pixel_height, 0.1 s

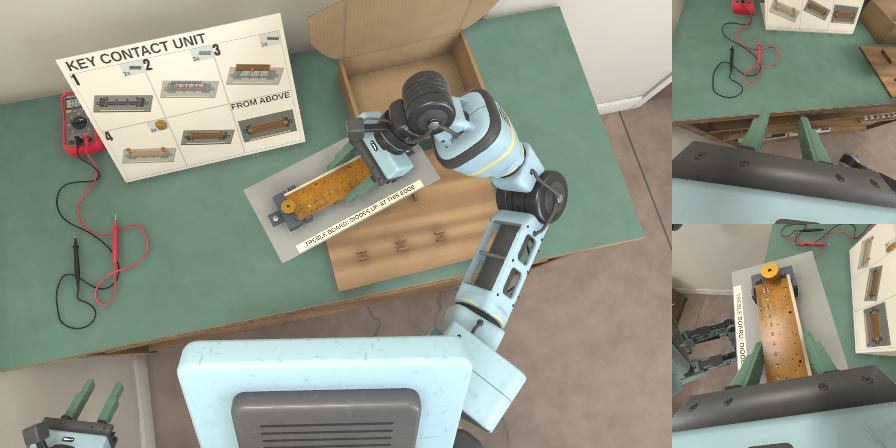R 21 795 278, -57 76 -31, -49 -2 87, 53. L -402 895 -76, 8 64 76, 99 1 -10, 40. Base. Camera 1049, 1 97 24, 100 -1 0

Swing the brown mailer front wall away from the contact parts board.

R344179262500500501490 L102390154500500500500 B499495498
